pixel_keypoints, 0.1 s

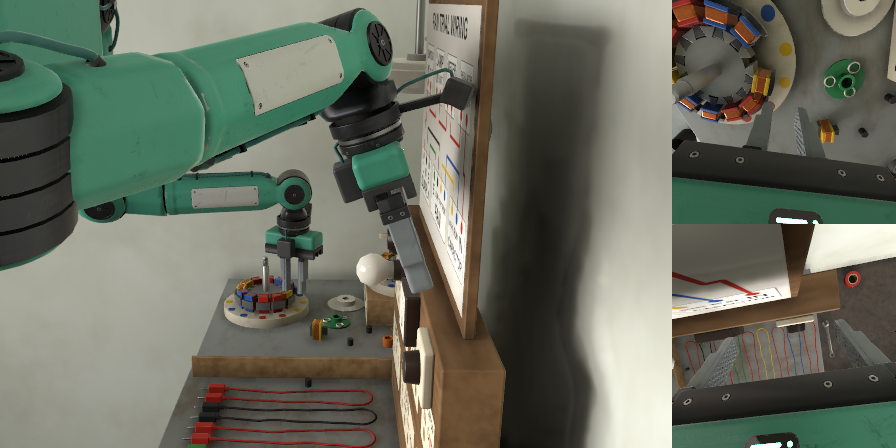R 77 32 722, 34 90 27, -1 30 -96, 110. L -87 130 1510, -1 95 30, 91 13 -39, 25. Base. Camera 653, 1 -96 -30

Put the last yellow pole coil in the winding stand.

R537381499 L470522472481607474460603471 B500500500
